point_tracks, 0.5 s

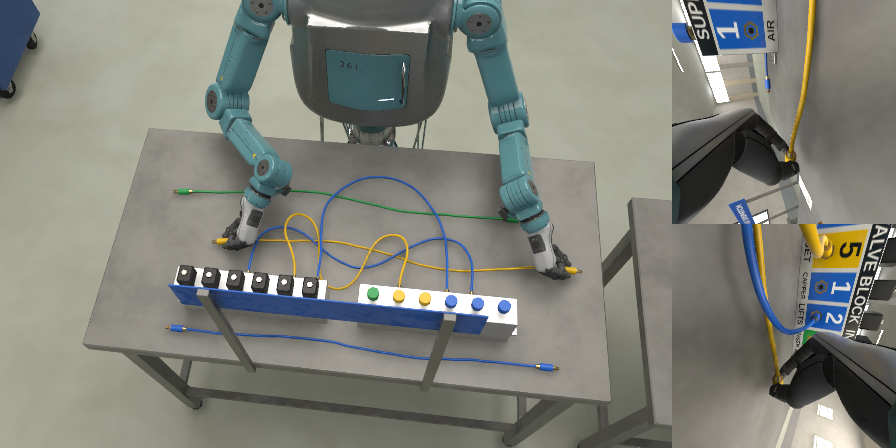R -270 40 1576, -72 33 61, 6 91 -42, 2, tips 15 35 124, 16 59 126, 7 44 64. L 537 106 1489, 79 40 47, 18 -88 44, 4, tips 15 -33 124, 16 -59 126, 6 -44 64. Base. Camera 1427, -4 -46 -89
0: (257.1, 223.4, 1.502)
1: (225.6, 235.3, 1.580)
2: (225.5, 243.4, 1.571)
3: (0.015, 0.035, 0.124)
4: (0.016, 0.059, 0.126)
5: (0.007, 0.044, 0.064)
10: (532.3, 249.2, 1.433)
11: (565.3, 264.0, 1.495)
12: (565.2, 273.2, 1.484)
13: (0.015, -0.033, 0.124)
14: (0.016, -0.059, 0.126)
15: (0.006, -0.044, 0.064)
base: (0.000, 0.000, 0.000)

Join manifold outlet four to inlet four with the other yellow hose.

0: (252.1, 203.4, 1.475)
1: (222.0, 219.5, 1.554)
2: (224.5, 227.1, 1.550)
3: (0.017, 0.043, 0.122)
4: (0.018, 0.049, 0.123)
5: (0.007, 0.044, 0.063)
10: (514.0, 209.0, 1.437)
11: (546.4, 238.0, 1.484)
12: (543.2, 244.8, 1.477)
13: (0.016, -0.044, 0.121)
14: (0.017, -0.047, 0.122)
15: (0.006, -0.045, 0.063)
